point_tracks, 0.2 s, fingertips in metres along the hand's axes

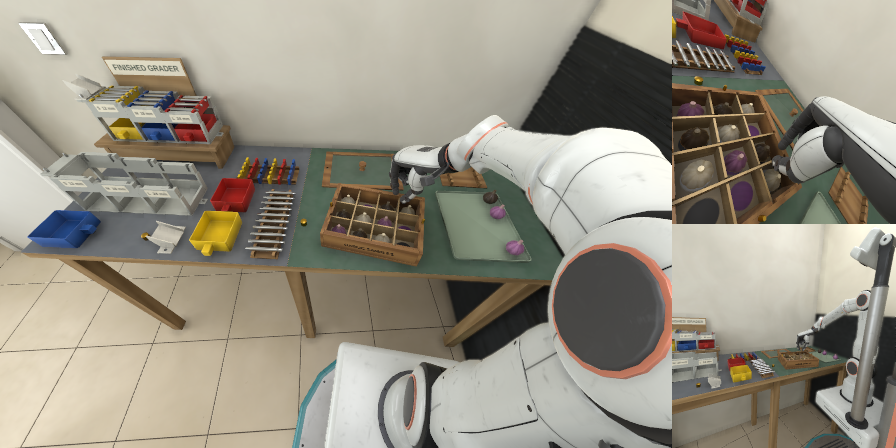R 190 -89 729, -4 57 82, -48 -73 48, 3, tips 21 49 176, 22 85 178, 9 62 105, -14 57 94, -31 55 84. Base. Camera 614, 0 -64 -77
0: (411.4, 161.2, 0.631)
1: (401.9, 195.4, 0.724)
2: (397.1, 190.1, 0.735)
3 thumb: (0.021, 0.049, 0.176)
4 index: (0.022, 0.085, 0.178)
5 middle: (0.009, 0.062, 0.105)
6 ring: (-0.014, 0.057, 0.094)
7 little: (-0.031, 0.055, 0.084)
base: (0.000, 0.000, 0.000)

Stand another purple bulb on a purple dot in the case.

0: (433.4, 166.0, 0.618)
1: (421.0, 200.5, 0.711)
2: (416.1, 194.9, 0.722)
4 index: (0.022, 0.084, 0.178)
5 middle: (0.009, 0.062, 0.106)
7 little: (-0.030, 0.056, 0.084)
